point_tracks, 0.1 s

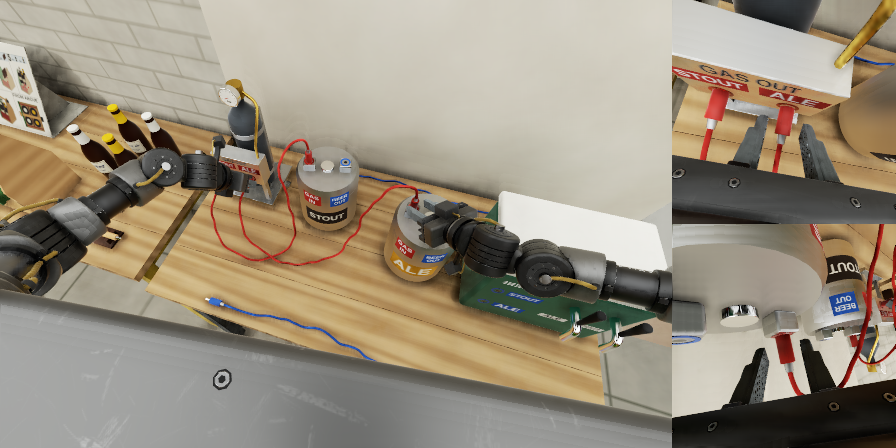R 193 -37 707, -36 -40 85, -91 36 -21, 36. L -257 -118 871, 19 -3 98, 95 25 -18, 36. Base. Camera 1599, 0 -51 -86
0: (454.7, 228.4, 0.606)
1: (429.2, 202.7, 0.713)
2: (408.3, 211.3, 0.701)
10: (220.6, 176.5, 0.754)
11: (253.2, 183.6, 0.866)
12: (235.2, 179.2, 0.876)
base: (0.000, 0.000, 0.000)

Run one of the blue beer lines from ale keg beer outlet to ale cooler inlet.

0: (469.2, 239.8, 0.578)
1: (438.6, 214.2, 0.688)
2: (418.0, 225.2, 0.676)
10: (214.9, 181.3, 0.722)
11: (248.4, 186.2, 0.836)
12: (229.2, 183.1, 0.845)
